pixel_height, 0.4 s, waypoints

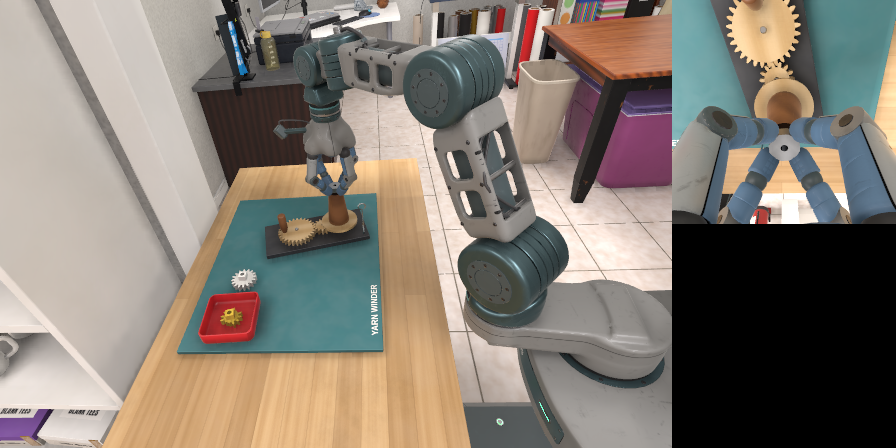R -52 467 722, 0 100 0, 75 0 66, 21, tips 0 -20 156, 20 0 156, 0 20 157, -20 0 157. Base. Camera 607, -7 62 78, 99 10 0

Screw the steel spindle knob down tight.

R334184139500503500538t500478501i520500501m500521500r477500500 B500500500
